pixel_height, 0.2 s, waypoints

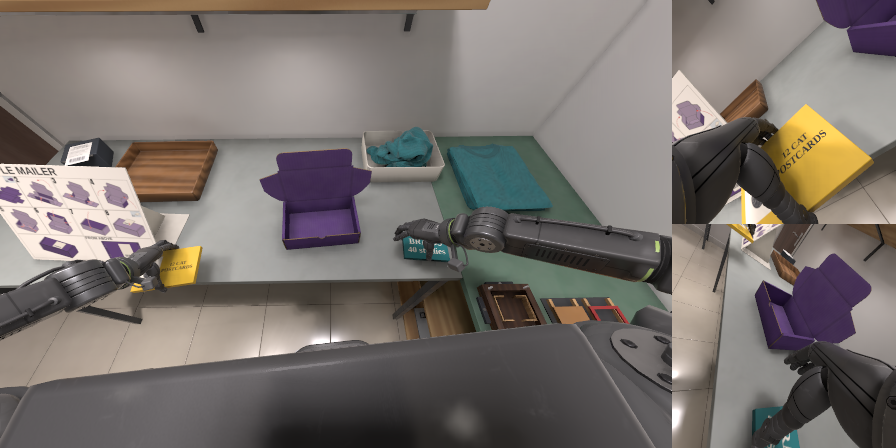R 209 548 274, -1 100 -1, -77 0 63, 81, tips 13 -10 103, 18 89 104, 3 90 106, -11 90 102, -23 86 87. L -436 559 217, 0 100 0, 13 0 -99, 81, tips 13 15 100, 17 -99 98, 3 -99 99, -10 -97 99, -24 -91 84. Base. Head -6 57. Camera 661, 0 84 54, 100 0 0

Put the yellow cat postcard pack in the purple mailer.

R411246113t500500500i500500500m500500500r500500500l500500500 L169268102t499484504i500506503m500503501r501509503l500500500 B500500500
